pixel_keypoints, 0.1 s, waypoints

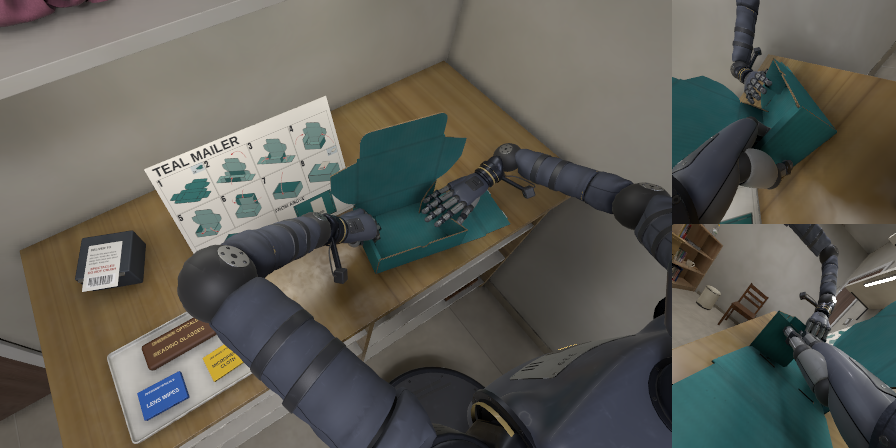R 296 -10 1018, -44 68 59, -68 17 -71, 28, tips 56 104 75, 27 141 99, 4 153 102, -18 145 97, -40 123 85. L 63 44 946, 4 29 96, -93 36 -7, 3, tips 15 -46 122, 21 -64 124, 4 -65 124, -12 -66 121, -27 -67 109. Base. Camera 870, -1 -50 -86

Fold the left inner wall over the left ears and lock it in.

R642439486616487485609491490t499501500i502495506m500500500r500499501l500500499 L527504500522526500528522500t505469481i499517494m500508497r500506498l500504499 B500500499
